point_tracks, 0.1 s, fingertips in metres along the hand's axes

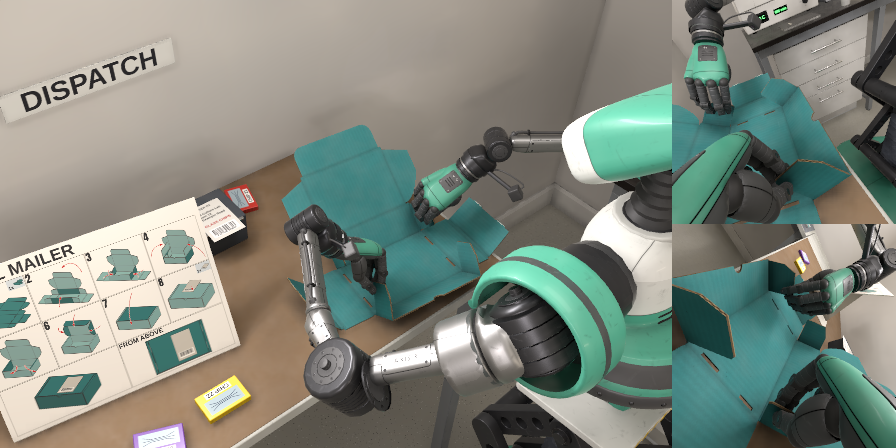R 202 -15 1578, -23 47 85, -81 40 -44, 0, tips 14 42 124, 20 53 125, 7 53 125, -13 52 121, -28 50 110. L 73 129 1437, 18 86 49, -79 42 -45, 0, tips 15 -47 121, 21 -56 126, 5 -50 125, -12 -47 122, -27 -49 109. Base. Camera 1137, 1 -72 -69
0: (448.7, 187.9, 1.475)
1: (432.1, 214.5, 1.582)
2: (425.1, 218.1, 1.573)
3 thumb: (0.014, 0.042, 0.124)
4 index: (0.020, 0.053, 0.125)
5 middle: (0.007, 0.053, 0.125)
6 ring: (-0.013, 0.052, 0.121)
7 little: (-0.028, 0.050, 0.110)
10: (362.1, 236.8, 1.379)
11: (368.0, 290.8, 1.433)
12: (375.8, 286.1, 1.442)
13 thumb: (0.015, -0.047, 0.121)
14 index: (0.021, -0.056, 0.126)
15 middle: (0.005, -0.050, 0.125)
16 ring: (-0.012, -0.047, 0.122)
17 little: (-0.027, -0.049, 0.109)
base: (0.000, 0.000, 0.000)

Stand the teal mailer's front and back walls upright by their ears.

0: (449.7, 196.3, 1.478)
1: (435.7, 223.1, 1.585)
2: (428.4, 226.5, 1.577)
3 thumb: (0.022, 0.082, 0.098)
4 index: (0.019, 0.033, 0.114)
5 middle: (0.005, 0.040, 0.118)
6 ring: (-0.012, 0.046, 0.119)
10: (361.5, 239.4, 1.379)
11: (367.1, 293.3, 1.433)
12: (375.0, 288.6, 1.442)
13 thumb: (0.011, -0.074, 0.105)
14 index: (0.019, -0.023, 0.106)
15 middle: (0.005, -0.043, 0.121)
16 ring: (-0.012, -0.048, 0.122)
17 little: (-0.027, -0.050, 0.109)
